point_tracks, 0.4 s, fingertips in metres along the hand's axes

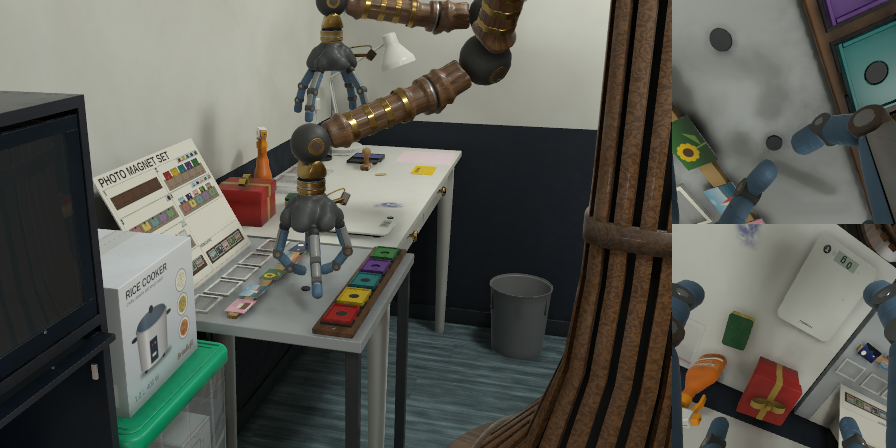R -11 -306 2043, 0 95 30, -53 26 -81, 195, tips 0 -110 179, 109 0 179, 0 109 179, -109 0 179. L -49 106 1625, 1 96 29, 100 -4 8, 27, tips 0 23 162, 143 0 161, 0 -23 163, -142 0 161. Base. Camera 631, 0 -95 -30
0: (330.7, 63.8, 2.006)
1: (351.4, 104.0, 2.130)
2: (308.5, 114.9, 1.956)
3 thumb: (0.000, -0.110, 0.179)
4 index: (0.109, 0.000, 0.179)
5 middle: (0.000, 0.109, 0.179)
6 ring: (-0.109, 0.000, 0.179)
10: (311.0, 218.9, 1.590)
11: (323.1, 272.1, 1.627)
12: (301.2, 273.1, 1.624)
13 thumb: (0.000, 0.023, 0.162)
14 index: (0.143, 0.000, 0.161)
15 middle: (0.000, -0.023, 0.163)
16 ring: (-0.142, 0.000, 0.161)
base: (0.000, 0.000, 0.000)

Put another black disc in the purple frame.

0: (331.1, 63.6, 2.006)
1: (351.7, 103.8, 2.129)
2: (308.9, 114.7, 1.955)
10: (304.7, 229.9, 1.597)
11: (316.3, 282.6, 1.635)
12: (294.6, 283.3, 1.631)
14 index: (0.147, 0.000, 0.156)
16 ring: (-0.147, 0.000, 0.157)
